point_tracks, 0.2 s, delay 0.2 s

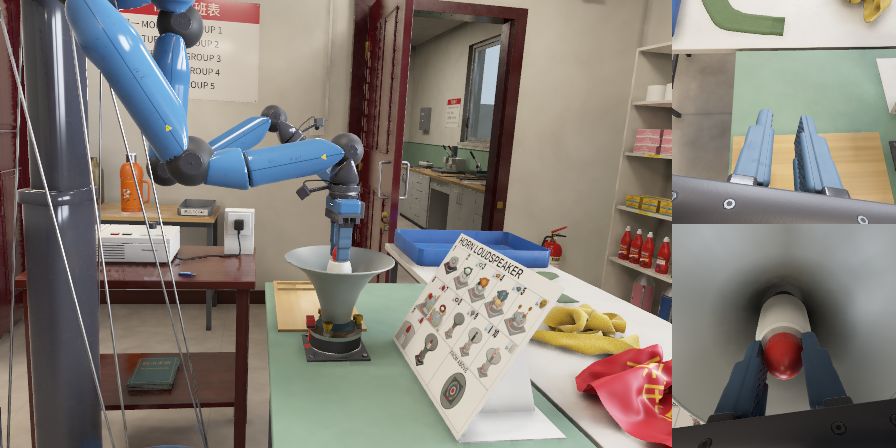R 9 63 1139, -6 98 19, -31 -19 93, 32. L -22 -133 1478, 67 71 19, -3 28 -96, 22. Base. Camera 493, 5 -98 -18
0: (342.0, 197.6, 1.116)
1: (342.7, 254.5, 1.115)
2: (335.2, 248.8, 1.163)
10: (298.3, 145.3, 1.454)
11: (326.9, 177.8, 1.458)
12: (327.5, 175.0, 1.498)
base: (0.000, 0.000, 0.000)

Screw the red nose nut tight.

0: (342.0, 197.8, 1.116)
1: (332.7, 253.8, 1.118)
2: (345.0, 249.9, 1.159)
10: (298.1, 145.2, 1.454)
11: (326.8, 177.8, 1.458)
12: (327.4, 174.9, 1.497)
